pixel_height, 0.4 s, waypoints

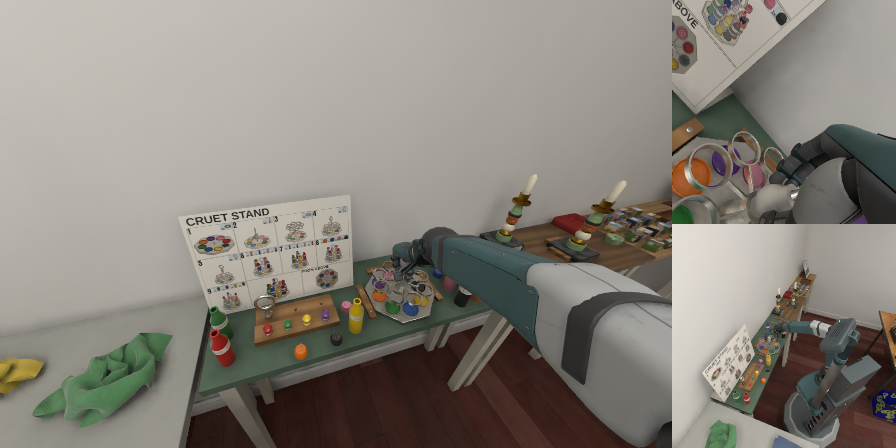R 194 475 460, 16 98 8, -23 -5 97, 23, tips 14 28 124, 24 67 125, 7 66 125. Base. Camera 571, 0 55 83, 100 0 0

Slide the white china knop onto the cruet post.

R402272094500500500507t499495500i500505500m500505500 B500500500
